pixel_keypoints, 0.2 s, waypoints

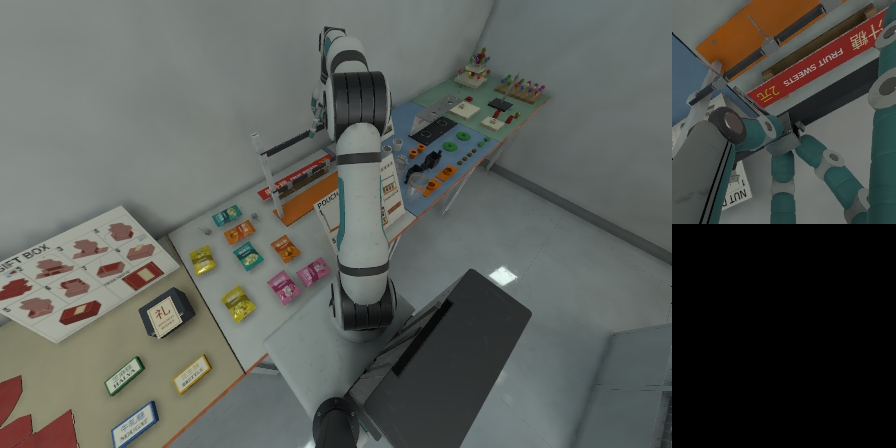R -40 -398 851, -13 41 90, -68 -70 22, 15, tips 0 -15 146, 98 -32 141, 11 12 147, -9 11 147, -89 -29 144. Base. Camera 864, 0 -57 -82

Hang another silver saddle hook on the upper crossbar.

R492301508491348509486343505t500508496i502500499m500496498r500493497l500500500 B500500500
